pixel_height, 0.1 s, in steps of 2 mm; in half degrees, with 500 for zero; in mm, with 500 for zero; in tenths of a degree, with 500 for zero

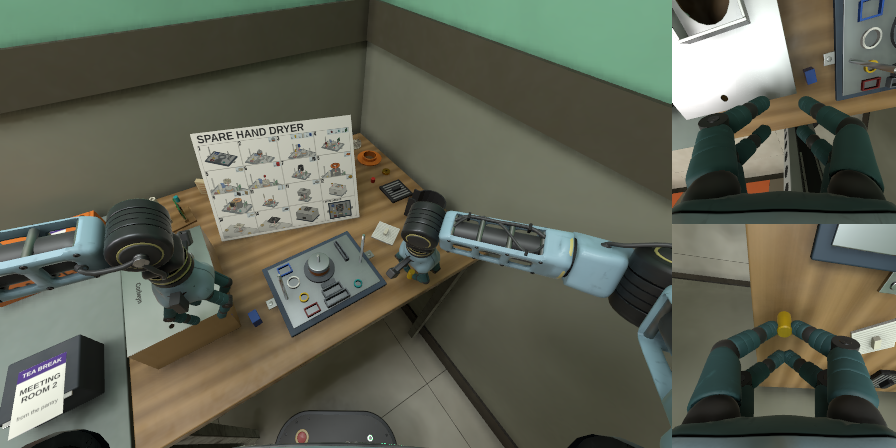R 203 587 337, 20 97 16, -60 0 80, 9, tips 18 -12 130, 19 13 130, -19 5 129, -19 -5 129. L -238 479 193, 0 100 0, 97 0 26, 29, tips 19 23 131, 19 -22 131, -19 -23 131, -19 23 131. Base. Camera 1461, 0 77 63, 100 0 0

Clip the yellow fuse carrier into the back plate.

R388271443500529500491t500518491i500471484m500477485r500523485 L207306491500500500499t500500500i500500500m500500500r500500500 B500500500
